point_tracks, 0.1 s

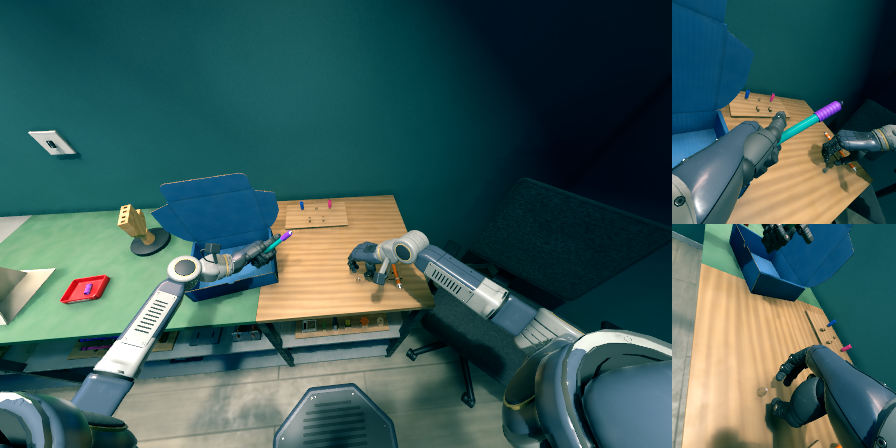R 82 155 739, 0 67 74, -82 -43 38, 24, tips 14 27 124, 24 66 125, 7 66 125, -10 40 66, -21 39 60. L -159 113 656, 87 41 29, -9 70 -71, 0, tips 54 -100 78, 23 -46 56, 6 -43 52, -12 -41 46, -28 -39 49. Base. Head -5 48. Camera 1483, 0 -67 -74
0: (363.3, 248.7, 0.650)
1: (365.7, 273.3, 0.730)
2: (354.2, 266.6, 0.747)
3: (0.014, 0.027, 0.124)
4: (0.024, 0.066, 0.125)
5: (0.007, 0.066, 0.125)
6: (-0.010, 0.040, 0.066)
7: (-0.021, 0.039, 0.060)
10: (240.3, 246.1, 0.621)
11: (279.8, 264.4, 0.649)
12: (281.6, 258.8, 0.663)
13: (0.054, -0.100, 0.078)
14: (0.023, -0.046, 0.056)
15: (0.006, -0.043, 0.052)
16: (-0.012, -0.041, 0.046)
17: (-0.028, -0.039, 0.049)
base: (0.000, 0.000, 0.000)
head: (-0.088, 0.837)

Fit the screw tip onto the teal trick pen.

0: (362.1, 255.1, 0.651)
1: (364.6, 279.0, 0.732)
2: (353.3, 272.1, 0.749)
3: (0.014, 0.026, 0.124)
4: (0.024, 0.065, 0.125)
10: (240.2, 246.1, 0.621)
11: (279.8, 264.4, 0.649)
12: (281.6, 258.8, 0.663)
15: (0.005, -0.045, 0.052)
16: (-0.013, -0.042, 0.046)
17: (-0.028, -0.040, 0.048)
head: (-0.087, 0.836)
